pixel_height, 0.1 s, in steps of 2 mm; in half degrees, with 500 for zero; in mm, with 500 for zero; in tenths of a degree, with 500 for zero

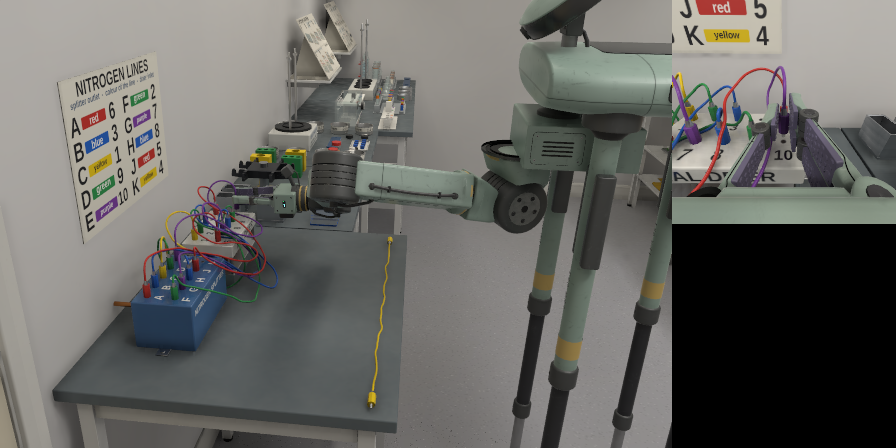R -235 536 1452, -99 5 13, 13 0 99, 12. Base. Camera 1443, 0 38 92, 100 -1 0

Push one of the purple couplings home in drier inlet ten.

R240198453500500500489 B500500500
